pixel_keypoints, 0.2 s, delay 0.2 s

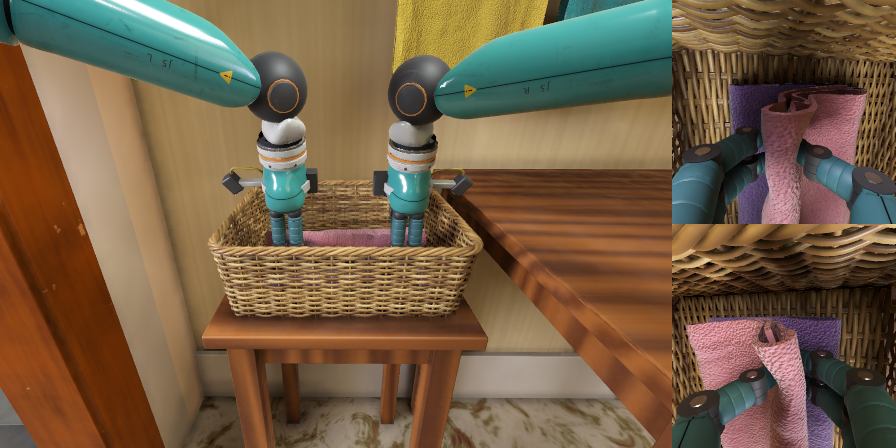R 98 36 491, 2 78 62, 0 62 -78, 3, tips 0 -10 143, 12 10 145, -12 11 146. L -65 34 489, 1 78 62, 2 -62 78, 5, tips 0 12 143, 12 -10 145, -12 -10 145. Base. Head 0 24. Camera 955, 0 -91 -41

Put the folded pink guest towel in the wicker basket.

R570435501560528495562540503t500508495i500493496m500492495 L450432500459526495457537502t500491496i500506497m500505497
